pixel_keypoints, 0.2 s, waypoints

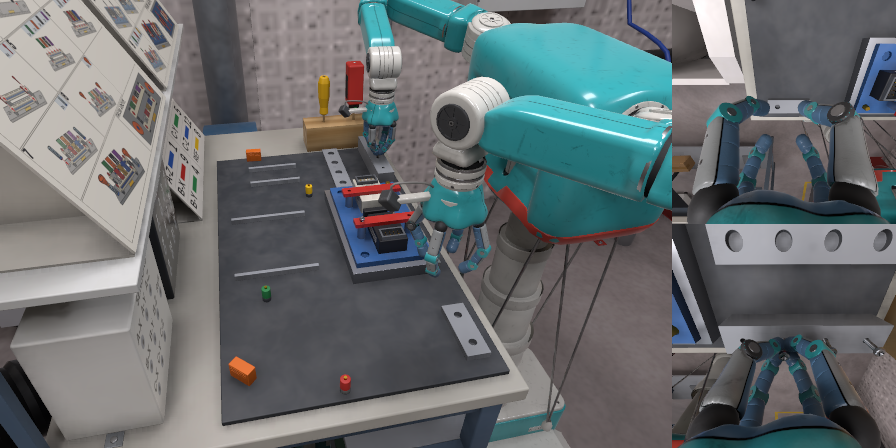R 104 -185 1193, -1 80 60, 55 -49 67, 2, tips 0 -8 124, 8 0 124, 0 7 124, -7 0 124. L 150 46 673, 0 80 60, -84 -33 44, 45, tips 0 29 123, 29 0 123, 0 -29 123, -29 0 123. Base. Camera 636, 1 -80 -60

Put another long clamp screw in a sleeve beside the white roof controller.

R545297481541370484543367480t500511493i484500490m500483489r516500490 L619438500586536498626559501t500501500i500500500m500500501r500500500 B500500500
